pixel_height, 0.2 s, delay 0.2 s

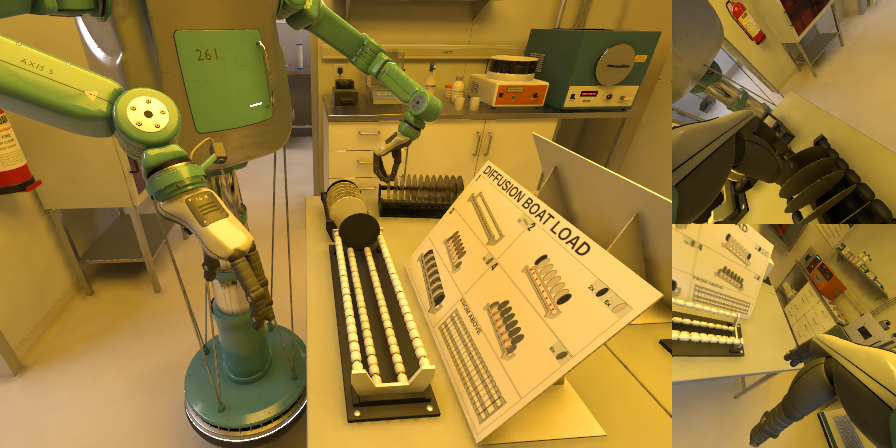R -127 305 356, 0 100 0, 75 0 -66, 96, tips 15 -12 123, 21 106 124, 4 106 125. L 159 406 993, 13 99 -1, 99 -13 -5, 0, tips 15 -38 125, 21 -52 126, 4 -53 125. Base. Camera 517, 0 50 87, 100 -1 0

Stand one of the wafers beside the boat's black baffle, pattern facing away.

L389173122501500523500t501488496i499506497m500502498 B500500500
